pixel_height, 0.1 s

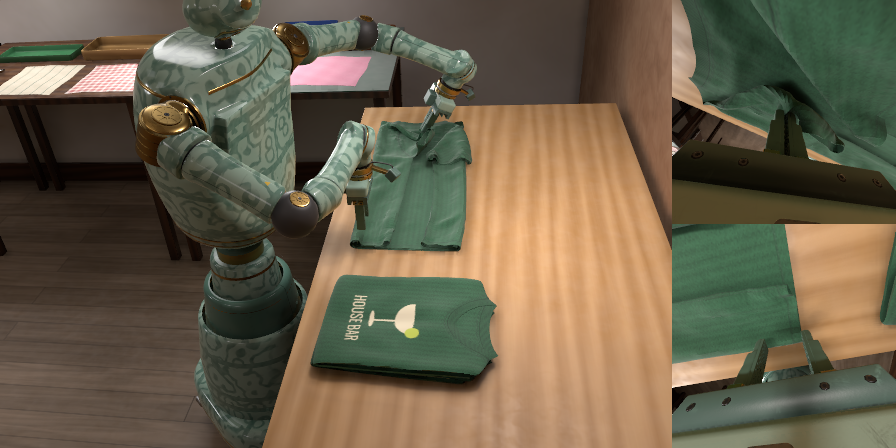R -25 920 1383, 0 100 1, -16 1 -99, 46. L 174 929 1847, -47 88 8, 9 13 -99, 3. Base. Camera 993, -5 56 83, 100 10 0

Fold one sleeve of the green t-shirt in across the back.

R362217073 L428129054502499503498 B500500500
